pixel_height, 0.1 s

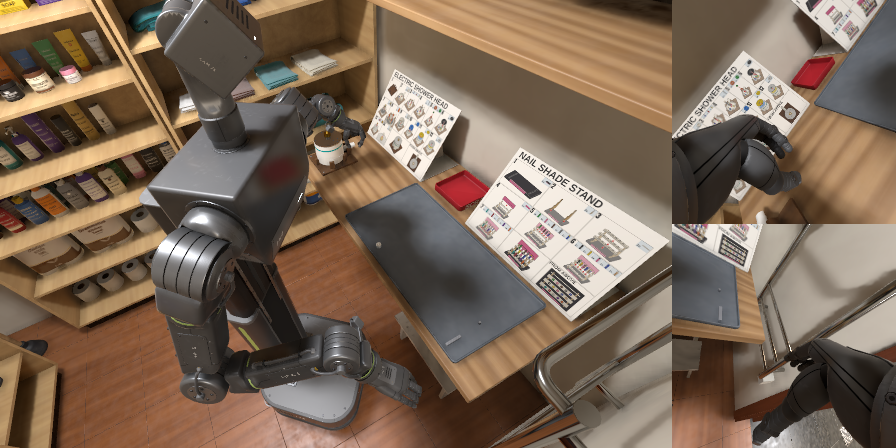R 39 786 205, 0 100 0, 96 0 -27, 81, tips 13 -10 103, 18 89 104, 3 90 105, -11 90 102, -24 88 86. L -13 746 1035, -1 100 1, -98 -1 -17, 25, tips 13 -20 105, 20 -58 105, 5 -58 105, -8 -34 55, -18 -32 50. Base. Camera 925, -8 75 65, 99 11 0

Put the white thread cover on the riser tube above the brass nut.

R392382138500500500500t500500500 L364159163499524499501t501500499i500500500m500500500r500500500l500500500 B500500500
